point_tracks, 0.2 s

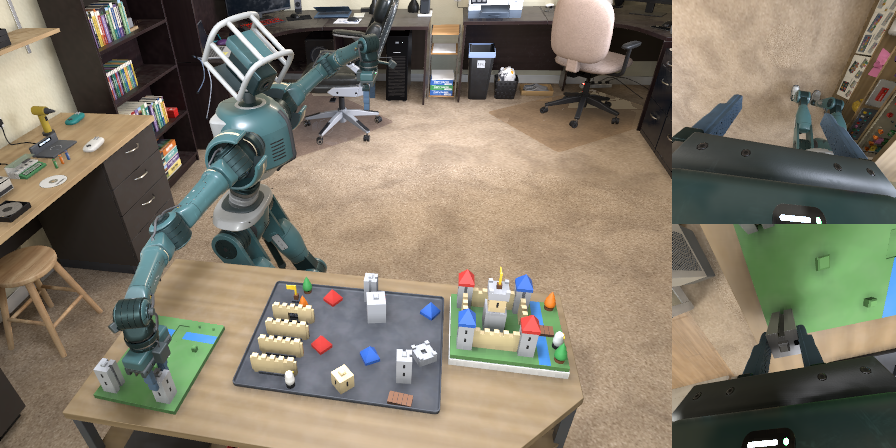R -409 355 1148, 5 82 57, 25 -57 78, 35. L 127 -465 1875, 6 82 57, -23 57 -79, 110. Base. Camera 1006, -5 -82 -57
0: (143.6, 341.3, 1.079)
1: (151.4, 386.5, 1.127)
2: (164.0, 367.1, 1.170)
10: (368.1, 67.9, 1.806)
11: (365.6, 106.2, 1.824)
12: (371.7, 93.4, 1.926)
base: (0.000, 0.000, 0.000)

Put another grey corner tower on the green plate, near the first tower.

0: (143.6, 341.2, 1.079)
1: (152.7, 384.4, 1.131)
2: (162.8, 369.1, 1.165)
10: (368.1, 67.8, 1.805)
11: (365.7, 106.1, 1.823)
12: (371.7, 93.3, 1.925)
